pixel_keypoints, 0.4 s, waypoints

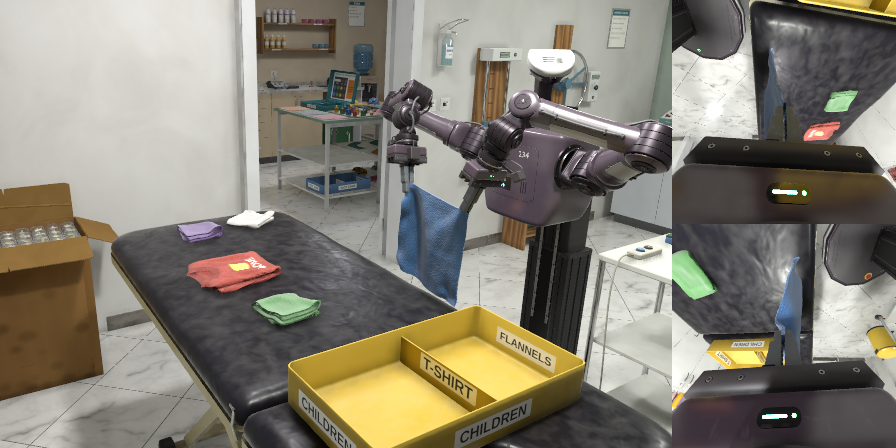R 205 -102 1737, 1 100 -7, 88 2 47, 3. L 330 -44 1532, -33 81 48, -81 2 -59, 3. Base. Camera 1576, 2 -95 -31

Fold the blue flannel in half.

R559393493561455497565455495 L639423492618484497622484494 B500500500
